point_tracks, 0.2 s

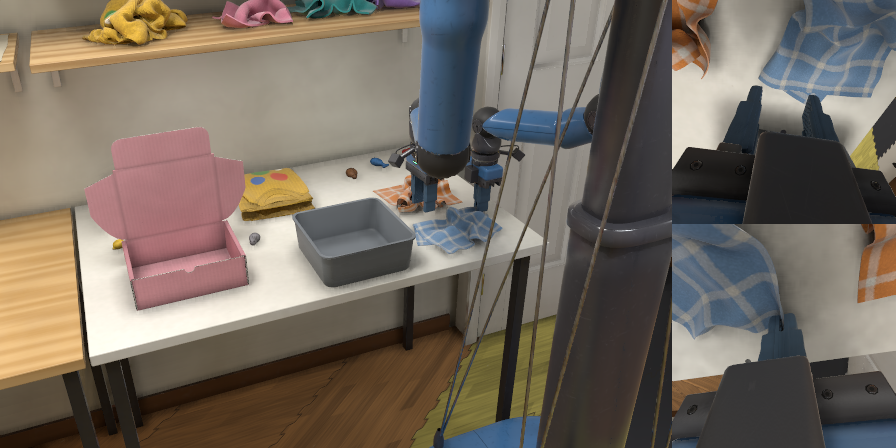R 368 -46 1692, 3 87 49, -37 -44 82, 3. L 210 -53 1596, 4 88 47, 41 42 -81, 43. Base. Camera 1584, -3 -88 -48
0: (483.5, 161.4, 1.633)
1: (482.4, 206.7, 1.682)
2: (477.5, 202.9, 1.701)
10: (423.9, 154.5, 1.539)
11: (429.5, 206.3, 1.570)
12: (415.9, 195.9, 1.621)
base: (0.000, 0.000, 0.000)

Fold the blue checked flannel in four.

0: (483.5, 161.5, 1.633)
1: (482.5, 206.9, 1.682)
2: (477.4, 202.9, 1.701)
10: (422.6, 154.7, 1.538)
11: (427.4, 206.6, 1.570)
12: (414.9, 195.8, 1.622)
